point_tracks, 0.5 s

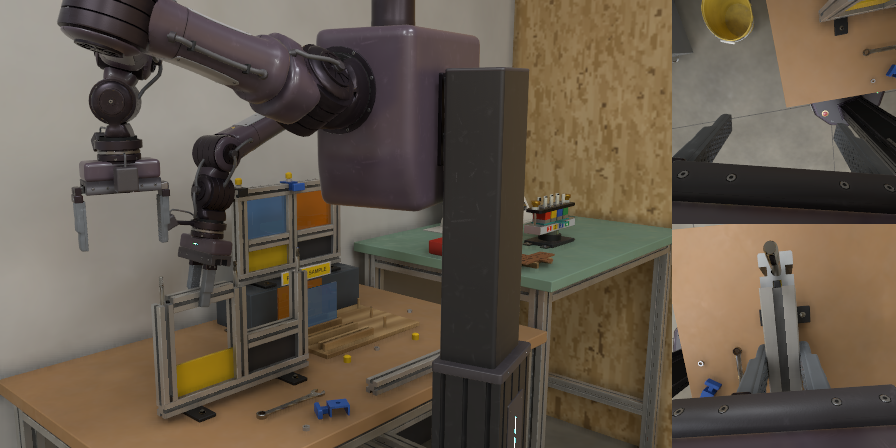R -267 145 1401, -14 99 4, -71 -13 69, 30. L -325 22 1113, 1 98 18, 87 -10 49, 110. Base. Camera 1344, -1 -98 -19
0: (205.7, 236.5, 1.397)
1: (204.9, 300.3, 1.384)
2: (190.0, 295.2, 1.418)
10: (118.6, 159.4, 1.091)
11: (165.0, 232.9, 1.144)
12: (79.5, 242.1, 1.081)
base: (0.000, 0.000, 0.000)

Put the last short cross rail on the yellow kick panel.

0: (206.5, 272.4, 1.409)
1: (201.2, 334.2, 1.407)
2: (195.1, 331.8, 1.421)
10: (118.2, 159.6, 1.091)
11: (164.8, 233.1, 1.144)
12: (79.3, 242.3, 1.081)
